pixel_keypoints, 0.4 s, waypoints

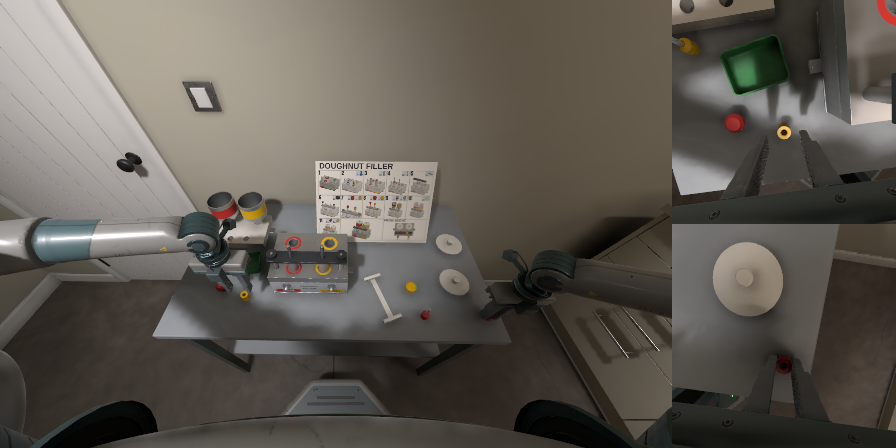R 459 270 669, 0 66 75, 100 1 -1, 23. L -289 189 669, 0 66 75, 100 1 -1, 47. Base. Head 0 49. Camera 703, 0 -66 -75

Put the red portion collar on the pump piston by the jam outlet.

R675609500648633500655633500 L390566517 B500500500 E499500
